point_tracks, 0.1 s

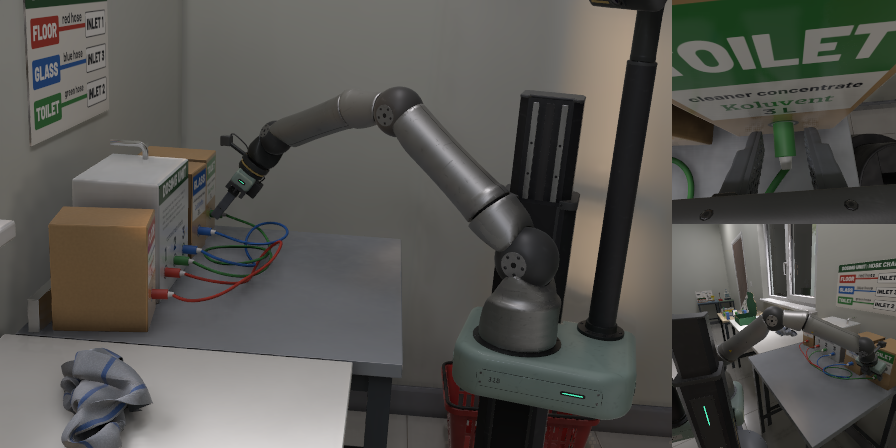R -273 -31 2011, -62 74 27, 8 -28 96, 34. Base. Camera 615, 6 -96 -28
0: (248.6, 170.9, 1.979)
1: (215.8, 212.8, 1.985)
2: (220.6, 206.5, 2.037)
base: (0.000, 0.000, 0.000)

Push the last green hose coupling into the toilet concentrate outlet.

0: (252.0, 166.7, 1.976)
1: (219.2, 208.6, 1.982)
2: (223.9, 202.5, 2.034)
